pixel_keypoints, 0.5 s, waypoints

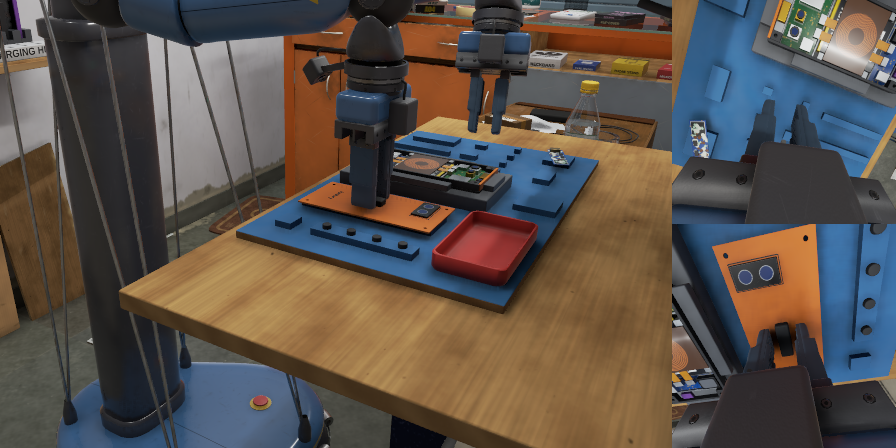R 41 -38 739, -2 91 40, -50 34 -79, 26. L 208 -140 879, -11 99 7, -95 -12 30, 21. Base. Camera 296, 2 -91 -40

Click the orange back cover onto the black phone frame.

R539299500537448486530455514 L693229577674340538702343545 B500500500
